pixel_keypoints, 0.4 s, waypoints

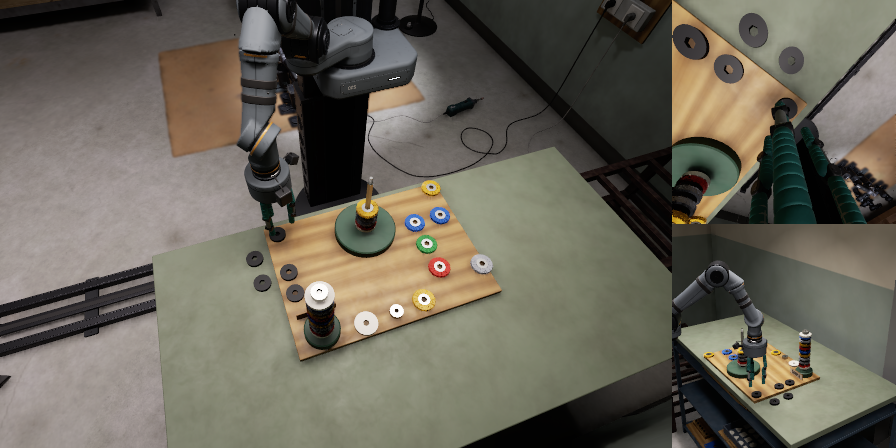R -154 -9 1002, 0 56 83, -99 13 -9, 55. Base. Camera 914, 0 -56 -83

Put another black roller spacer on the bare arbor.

R432460520453498518424504517 B500499500
